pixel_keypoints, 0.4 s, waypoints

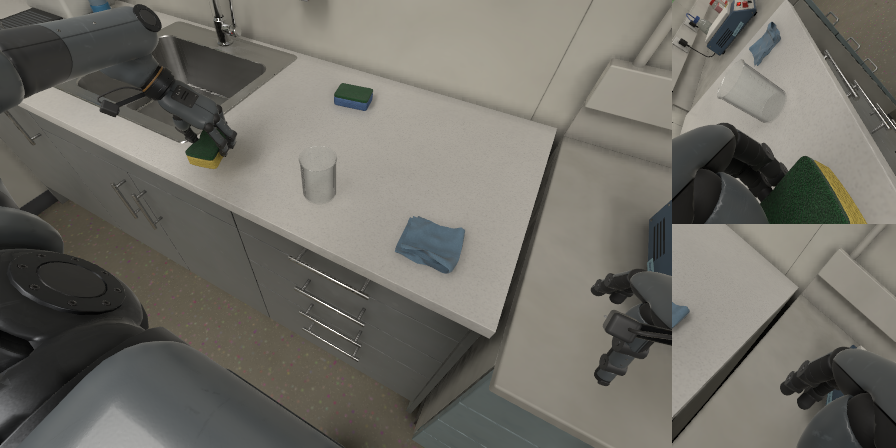R 332 129 425, 0 62 79, 47 -70 54, 96, tips 17 -11 123, 29 104 124, 6 105 125, -13 41 67. L -266 -170 748, 4 44 90, -96 -22 15, 48, tips 17 -12 123, 26 -76 125, 6 -77 125, -13 -40 64. Camera 555, 0 -62 -79

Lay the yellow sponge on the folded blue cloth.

R846586499768720502773602497t500500500i500501500m500500500r500500500 L379290401385362410411364422t501489500i500504499m500504499r500500497
